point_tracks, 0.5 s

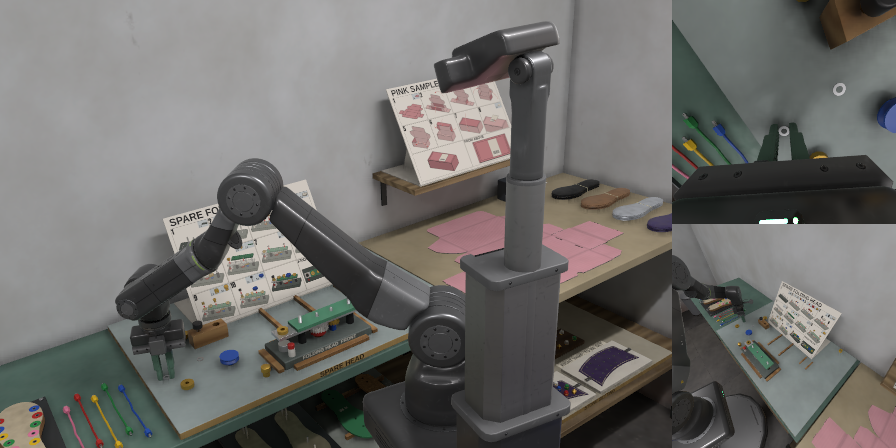R -383 335 1499, 7 92 40, 98 -13 14, 14. Base. Camera 1699, -7 -92 -39
0: (155.5, 326.3, 1.451)
1: (157.0, 373.2, 1.496)
2: (172.6, 370.7, 1.501)
base: (0.000, 0.000, 0.000)

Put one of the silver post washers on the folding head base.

0: (181.4, 301.8, 1.445)
1: (182.7, 349.6, 1.490)
2: (197.3, 347.2, 1.494)
